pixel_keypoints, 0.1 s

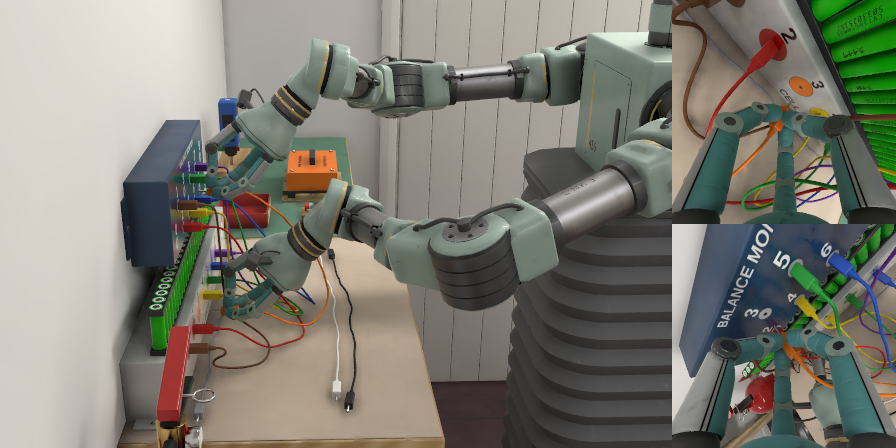R -178 -57 1205, -69 71 18, 71 61 35, 6, tips 0 -9 143, 12 4 145, -11 4 145. L -159 125 1237, -71 62 33, -69 -70 -20, 4, tips 0 6 143, 12 -4 145, -11 -4 145. Base. Camera 635, 0 -93 -37

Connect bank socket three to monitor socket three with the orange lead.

R432355500375436501385448499t500501500i485499493m513498494 L449550500391613501399626500t500496498i487504494m512505494
